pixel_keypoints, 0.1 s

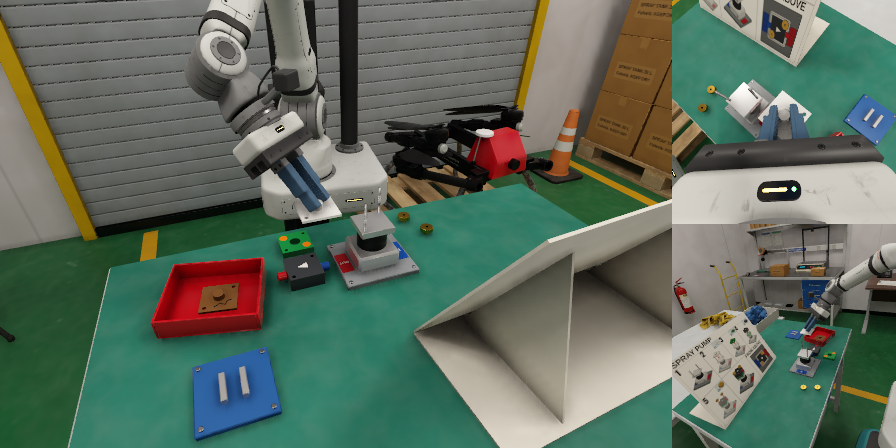R -29 -37 568, 59 79 17, -45 50 -74, 16. Camera 445, -3 -83 -55

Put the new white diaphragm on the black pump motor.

R460338531513431525505443536
